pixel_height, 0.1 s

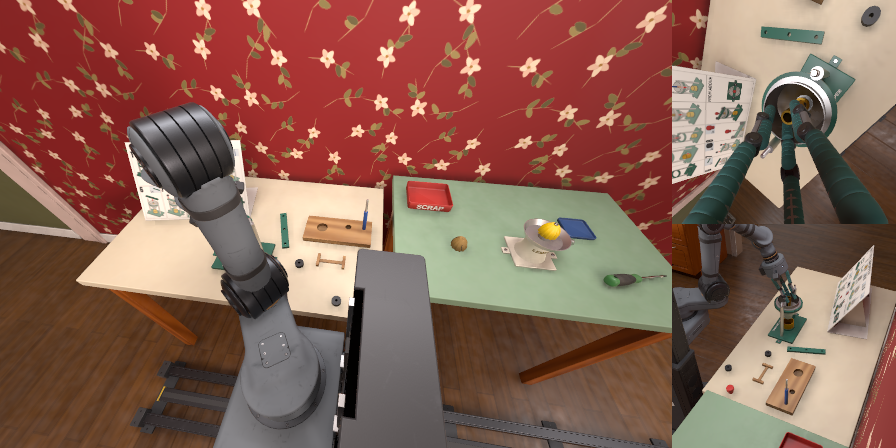R -327 563 527, -1 91 41, 89 20 -42, 27. Base. Camera 755, 0 74 67, 100 0 0

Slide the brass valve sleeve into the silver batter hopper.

R229219188500500500494
